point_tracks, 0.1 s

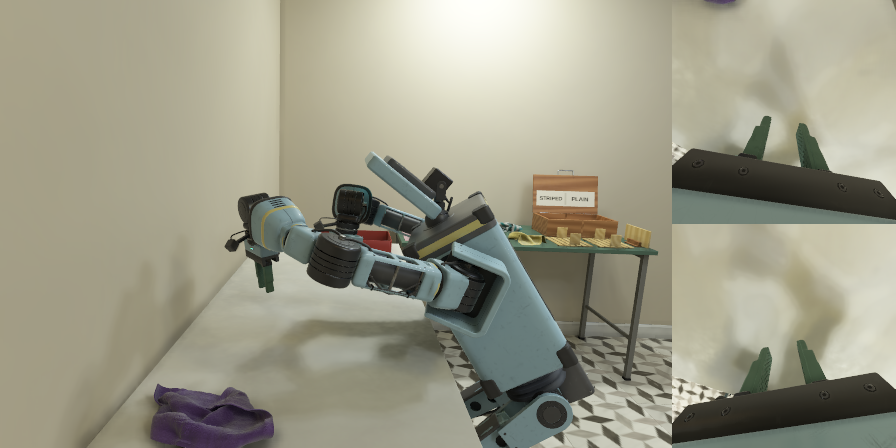R 12 144 1384, -14 98 12, -52 -18 84, 36. L -184 161 1265, 9 97 24, -53 -16 83, 36. Base. Camera 597, 3 -98 -19
0: (345.1, 232.1, 1.370)
1: (344.5, 275.7, 1.361)
2: (334.2, 270.5, 1.408)
10: (259.0, 240.4, 1.237)
11: (260.7, 281.5, 1.289)
12: (269.4, 287.1, 1.242)
base: (0.000, 0.000, 0.000)

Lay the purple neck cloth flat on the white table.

0: (345.2, 232.1, 1.370)
1: (344.6, 275.7, 1.361)
2: (334.3, 270.6, 1.408)
10: (259.0, 240.5, 1.236)
11: (260.7, 281.5, 1.288)
12: (269.4, 287.1, 1.242)
base: (-0.003, 0.033, 0.022)
